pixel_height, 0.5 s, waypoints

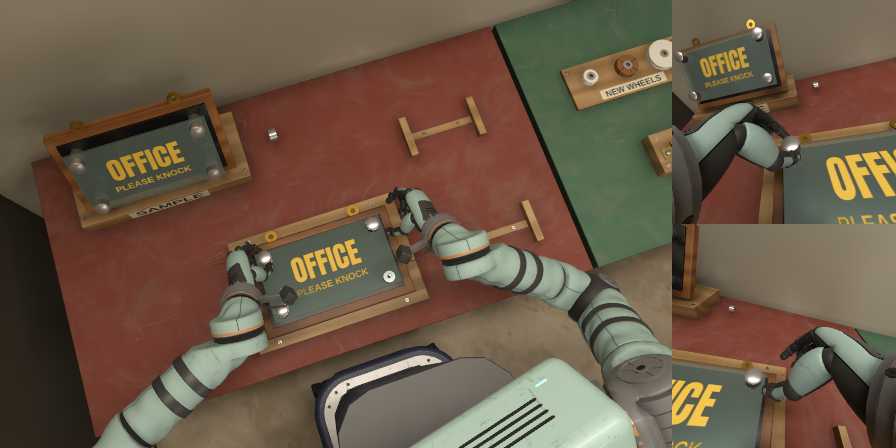R 112 1070 271, -49 87 1, 2 0 100, 27, tips 12 12 105, 13 66 105, 6 37 62. L -110 1087 195, 39 87 31, 62 0 -78, 9, tips 13 -25 104, 13 -56 105, 5 -37 55. Base. Camera 1163, 1 97 23, 100 -2 0

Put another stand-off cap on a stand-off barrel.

R390214093500500500501t500499500i500499500m500500499 L263259064500501499491t501494499i501507498m500500501 B500500500
